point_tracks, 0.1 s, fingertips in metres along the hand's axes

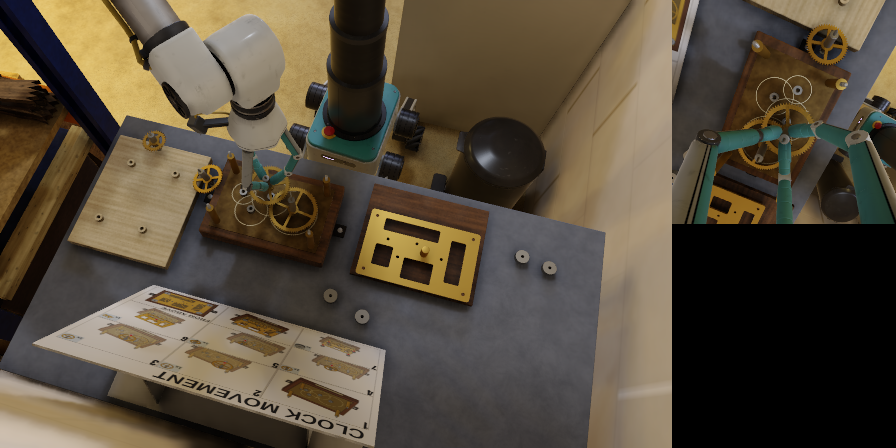R -118 -74 880, -3 43 90, 37 -83 41, 8, tips 0 -9 199, 10 6 199, -8 6 199. Base. Camera 872, 0 -38 -93
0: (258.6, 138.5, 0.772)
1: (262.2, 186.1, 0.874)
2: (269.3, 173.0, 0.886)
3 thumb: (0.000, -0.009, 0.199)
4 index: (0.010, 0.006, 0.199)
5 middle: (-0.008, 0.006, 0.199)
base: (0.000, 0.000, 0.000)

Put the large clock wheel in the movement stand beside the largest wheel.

0: (265.2, 135.8, 0.784)
1: (264.3, 186.1, 0.882)
2: (269.3, 177.5, 0.892)
3 thumb: (0.000, -0.005, 0.197)
4 index: (0.002, 0.003, 0.196)
5 middle: (0.000, 0.002, 0.196)
